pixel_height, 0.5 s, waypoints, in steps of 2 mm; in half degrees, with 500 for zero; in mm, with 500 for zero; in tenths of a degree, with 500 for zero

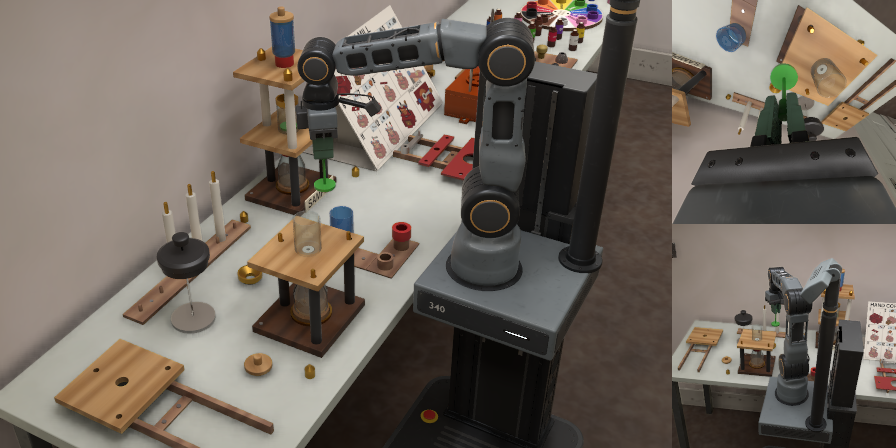R -47 822 1449, 1 100 0, 10 0 -100, 11. Base. Camera 2006, -1 57 82, 100 3 0

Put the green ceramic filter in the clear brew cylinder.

R323148593499500501489 B518500500
